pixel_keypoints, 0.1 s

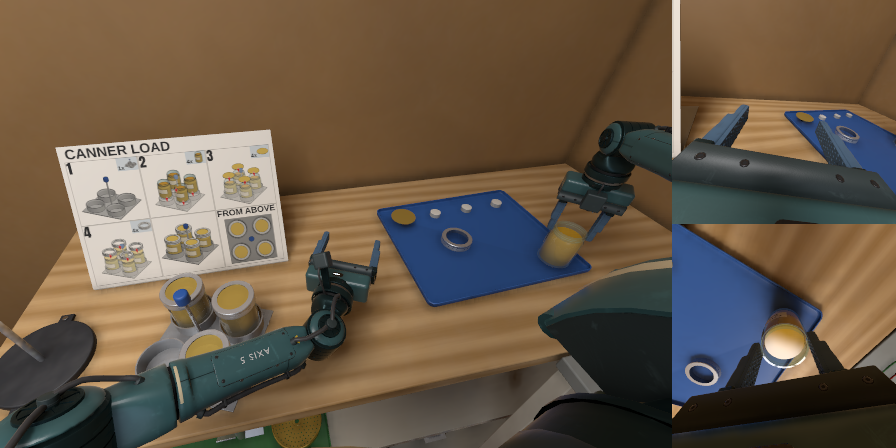R 518 11 682, 1 77 64, 84 35 -43, 63. L 30 38 624, 25 -62 74, 97 16 -19, 94. Base. Head -27 40. Camera 546, 0 -76 -65

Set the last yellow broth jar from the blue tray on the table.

R761436500714497496751514504 L499596501 E501500
